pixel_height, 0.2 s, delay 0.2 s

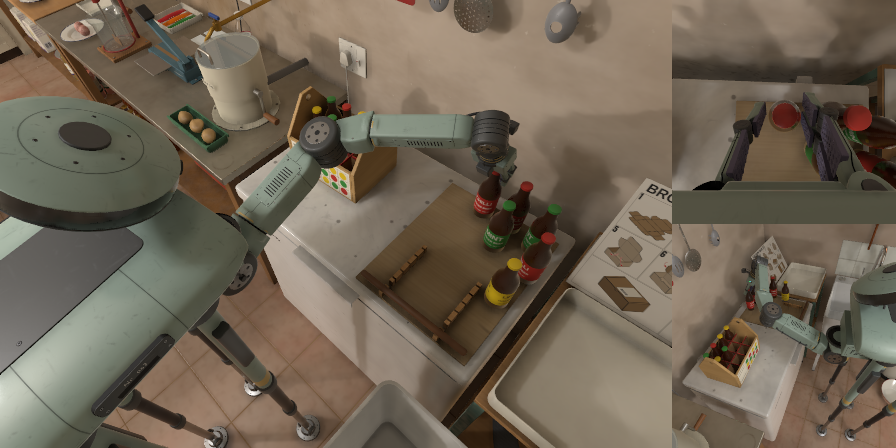R 347 768 703, 34 87 36, 73 0 -68, 46. Base. Camera 945, -7 81 59, 100 8 0

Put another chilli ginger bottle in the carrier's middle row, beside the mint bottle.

R495170176500500500454
